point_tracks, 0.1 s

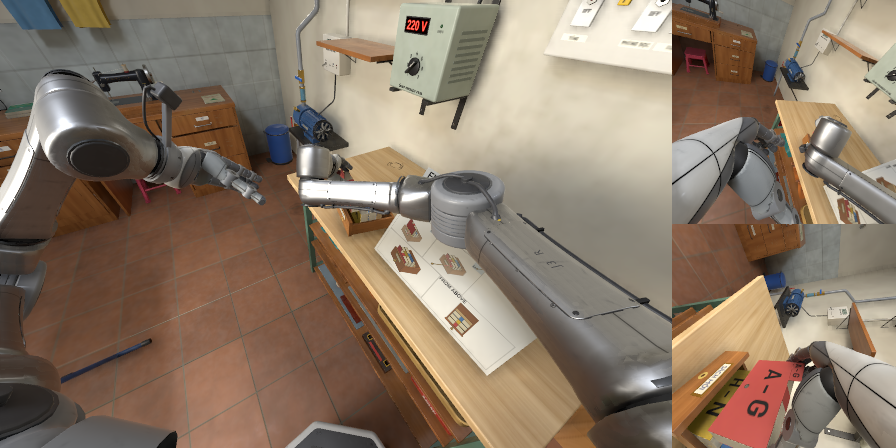R 47 -132 781, 69 37 62, -27 -66 70, 104, tips 8 -18 130, 25 120 130, 6 118 131, -11 115 131. L -154 -71 469, 78 38 50, 38 35 -86, 104, tips 9 10 133, 25 -112 135, 6 -113 135, -11 -113 131. Base. Camera 1394, 0 -72 -69
0: (322.7, 162.8, 0.706)
1: (355.7, 193.4, 0.737)
2: (343.9, 172.5, 0.824)
3: (0.008, -0.018, 0.130)
4: (0.025, 0.120, 0.130)
5: (0.006, 0.118, 0.131)
6: (-0.011, 0.115, 0.131)
10: (189.4, 154.1, 0.409)
11: (259.6, 194.5, 0.416)
12: (253.1, 180.2, 0.522)
13: (0.009, 0.010, 0.133)
14: (0.025, -0.112, 0.135)
15: (0.006, -0.113, 0.135)
16: (-0.011, -0.113, 0.131)
base: (0.000, 0.000, 0.000)

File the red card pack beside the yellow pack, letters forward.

0: (322.8, 168.2, 0.720)
1: (355.7, 197.6, 0.749)
2: (344.1, 176.7, 0.836)
3: (0.010, 0.009, 0.136)
4: (0.023, 0.106, 0.135)
5: (0.006, 0.110, 0.133)
10: (189.3, 154.1, 0.408)
11: (259.5, 194.5, 0.416)
12: (253.1, 180.2, 0.522)
